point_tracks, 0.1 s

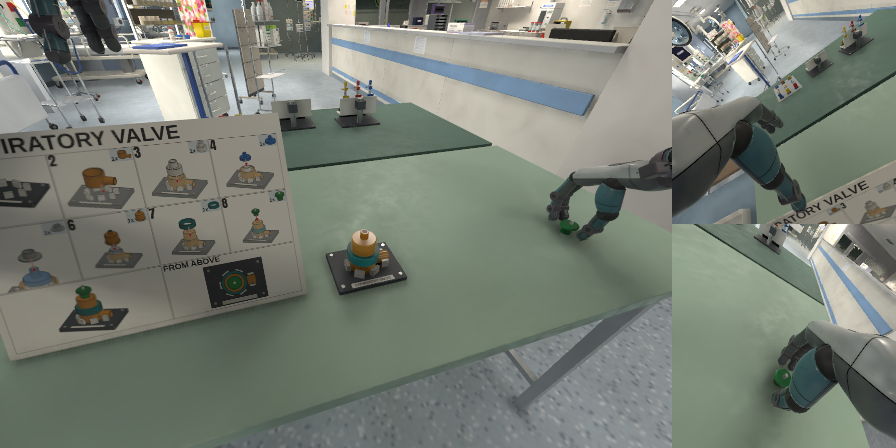R 518 -4 579, 0 79 61, -6 -61 79, 47, tips 21 25 153, 33 92 155, 9 92 155. L -339 -245 356, -1 79 62, 27 60 -76, 119, tips 21 14 152, 30 -130 154, 6 -130 154. Base. Camera 382, 0 -79 -62
0: (605.4, 171.5, 0.506)
1: (583.3, 231.0, 0.553)
2: (559.8, 212.4, 0.606)
3: (0.021, 0.025, 0.153)
4: (0.033, 0.092, 0.155)
5: (0.009, 0.092, 0.155)
10: (17.9, -94.7, 0.282)
11: (55.2, 46.0, 0.303)
12: (103.6, 38.1, 0.408)
13: (0.021, 0.014, 0.152)
14: (0.030, -0.130, 0.154)
15: (0.006, -0.130, 0.154)
base: (0.000, 0.000, 0.000)

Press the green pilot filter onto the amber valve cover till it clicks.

0: (605.4, 171.5, 0.506)
1: (581.3, 229.5, 0.557)
2: (561.4, 213.6, 0.602)
3: (0.021, 0.030, 0.153)
4: (0.033, 0.087, 0.155)
5: (0.009, 0.087, 0.155)
10: (17.9, -94.7, 0.282)
11: (55.2, 46.0, 0.303)
12: (103.5, 38.1, 0.409)
